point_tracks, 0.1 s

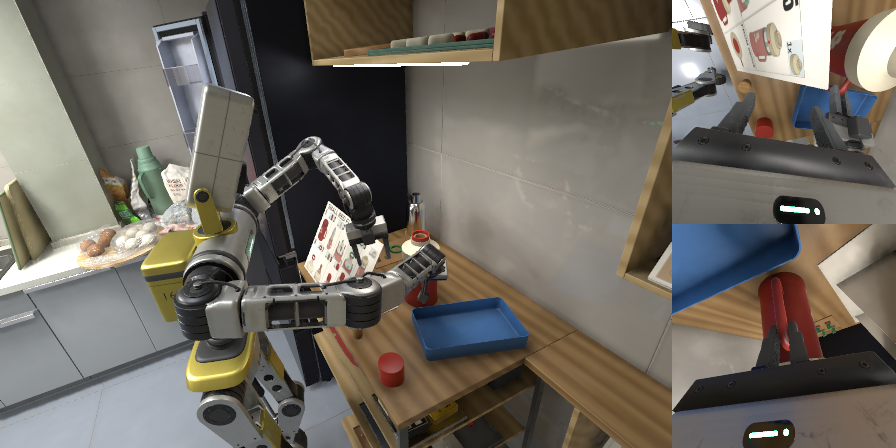R 272 173 1060, 15 41 90, -99 5 14, 14. L 111 98 1007, 25 83 49, 97 -24 -9, 76. Base. Camera 1630, -12 -88 -46
0: (426.2, 267.6, 0.952)
1: (428.4, 278.6, 1.058)
2: (417.3, 279.0, 1.063)
10: (363.9, 222.5, 0.948)
11: (388.5, 252.6, 1.003)
12: (356.8, 260.2, 1.011)
base: (0.000, 0.000, 0.000)

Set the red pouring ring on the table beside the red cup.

0: (426.2, 267.6, 0.952)
1: (426.4, 278.7, 1.059)
2: (419.4, 278.9, 1.062)
10: (374.3, 206.2, 0.958)
11: (397.9, 236.4, 1.015)
12: (367.8, 247.1, 1.009)
